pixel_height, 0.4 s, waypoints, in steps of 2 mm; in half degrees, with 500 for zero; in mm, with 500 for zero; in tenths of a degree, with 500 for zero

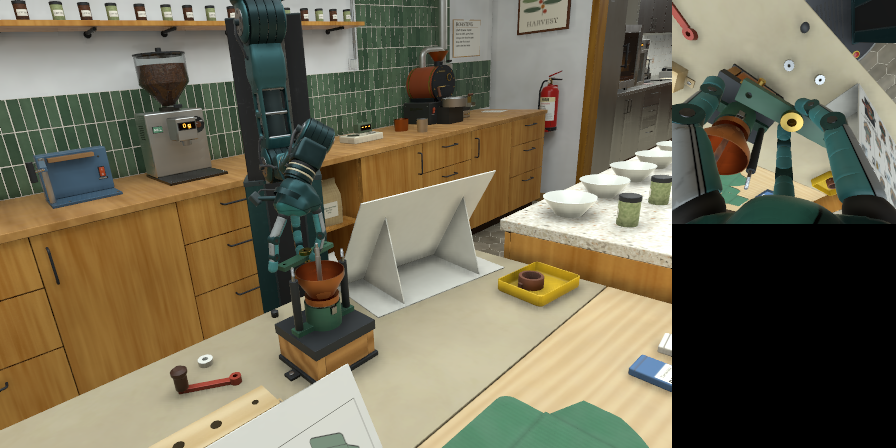R -99 350 870, 0 100 -1, 68 0 73, 68, tips 0 -81 152, 21 12 159, -18 10 158. Base. Camera 1334, -3 32 95, 100 8 0

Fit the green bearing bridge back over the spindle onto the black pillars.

R306225535500512500485i484491494m515492494 B500500500
